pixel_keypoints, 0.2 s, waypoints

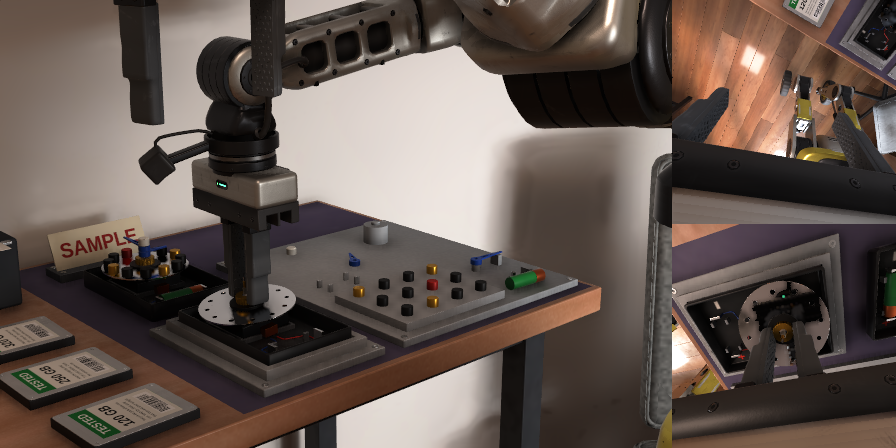R -85 61 1070, 2 96 28, -63 -21 75, 20. L -83 -89 738, 1 96 29, 57 -24 79, 110. Base. Camera 1266, -1 -96 -28

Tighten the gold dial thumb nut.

R405416501411604500407587501 L366089500434281500304324500 B500500500
